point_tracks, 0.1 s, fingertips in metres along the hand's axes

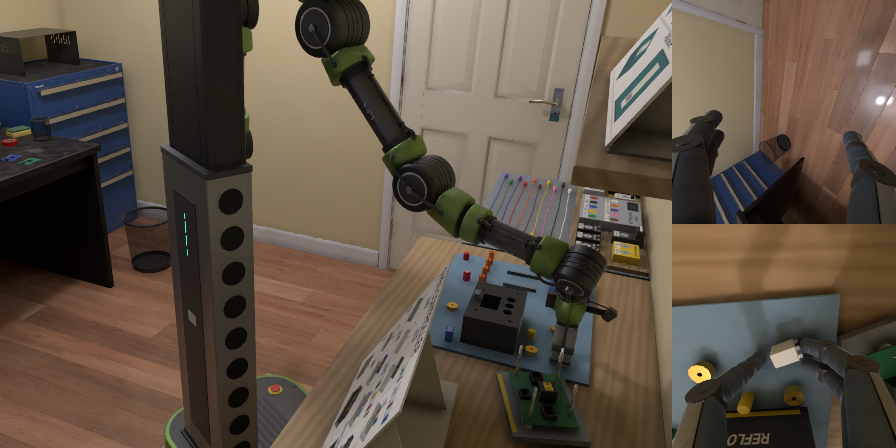R 460 263 1271, -3 91 41, -36 37 -86, 36, tips 0 -27 146, 12 26 147, -12 26 147. L -441 -150 2253, 16 41 90, -28 89 -36, 126, tips 0 75 145, 12 -74 147, -12 -74 147. Base. Camera 1620, 3 -91 -41
0: (570.1, 300.9, 1.222)
1: (560.1, 344.1, 1.294)
2: (558.7, 358.9, 1.247)
3 thumb: (0.000, -0.027, 0.146)
4 index: (0.012, 0.026, 0.147)
5 middle: (-0.012, 0.026, 0.147)
10: (202.1, 165.3, 2.145)
11: (206.6, 199.3, 2.227)
12: (220.7, 164.5, 2.279)
13 thumb: (0.000, 0.075, 0.145)
14 index: (0.012, -0.074, 0.147)
15 middle: (-0.012, -0.074, 0.147)
base: (0.000, 0.000, 0.000)

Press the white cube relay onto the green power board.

0: (570.8, 298.7, 1.218)
1: (560.8, 341.7, 1.292)
2: (559.4, 357.4, 1.241)
3 thumb: (0.000, -0.029, 0.146)
4 index: (0.012, 0.027, 0.147)
5 middle: (-0.012, 0.027, 0.147)
10: (202.1, 165.3, 2.145)
11: (206.6, 199.3, 2.226)
12: (220.7, 164.5, 2.279)
